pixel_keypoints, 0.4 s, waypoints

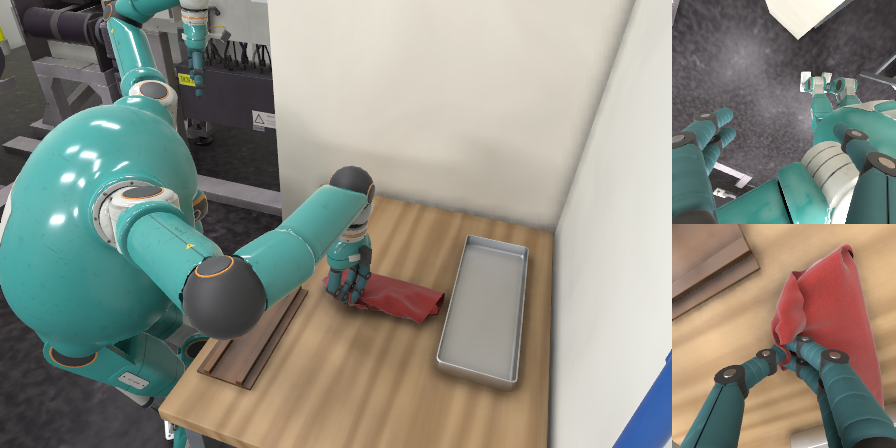R 21 131 930, -1 80 60, 69 -43 58, 0, tips 0 -5 146, 12 4 148, -12 3 147. L -349 -359 1271, -10 81 57, 25 58 -78, 106, tips 0 62 145, 12 -61 146, -12 -61 146. Base. Camera 1583, 1 -80 -60

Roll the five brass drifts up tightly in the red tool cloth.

R511531502t500525485i500477487m500479489 L360215500364303497362275503t500501500i500501500m500499501 B500500500
